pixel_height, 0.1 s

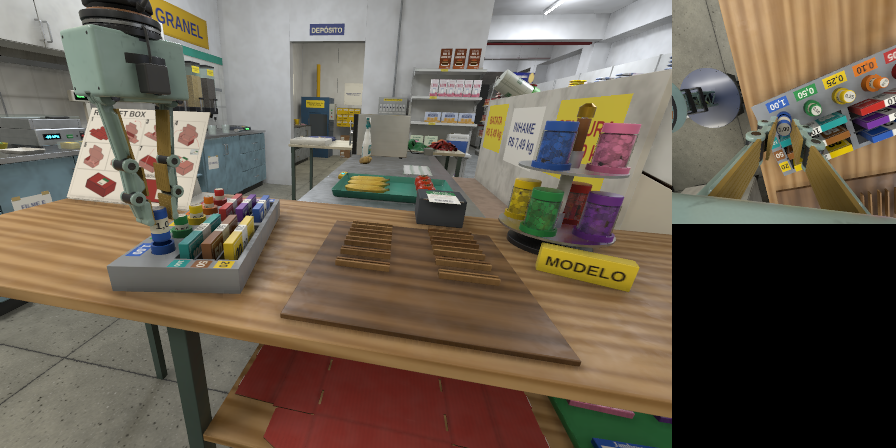R -288 153 470, 0 100 0, 50 0 87, 27. Camera 275, 1 34 94, 100 -4 0

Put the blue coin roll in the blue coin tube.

R156209117500500500475
